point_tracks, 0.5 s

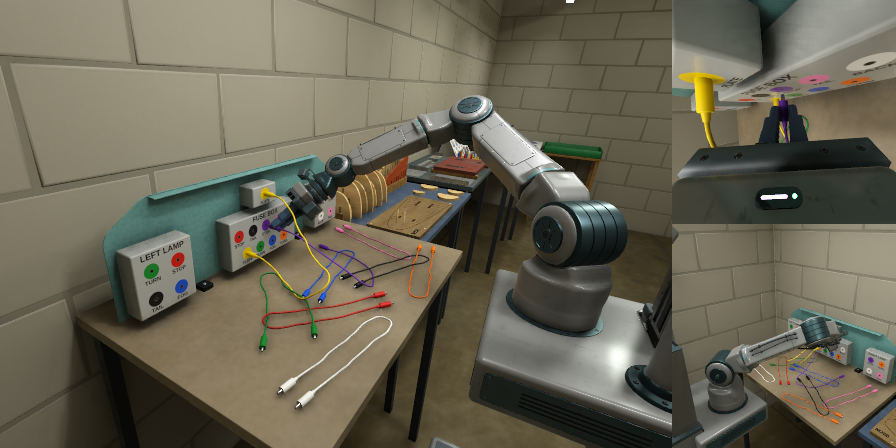R -156 3 973, -76 65 -1, 35 41 84, 12. Base. Camera 492, 4 -93 -37
0: (310.7, 195.0, 0.974)
1: (274.2, 221.7, 0.959)
2: (279.9, 226.5, 0.986)
base: (0.000, 0.000, 0.000)

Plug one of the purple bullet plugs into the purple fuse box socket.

0: (305.0, 193.7, 0.982)
1: (269.5, 220.8, 0.973)
2: (273.2, 223.8, 0.990)
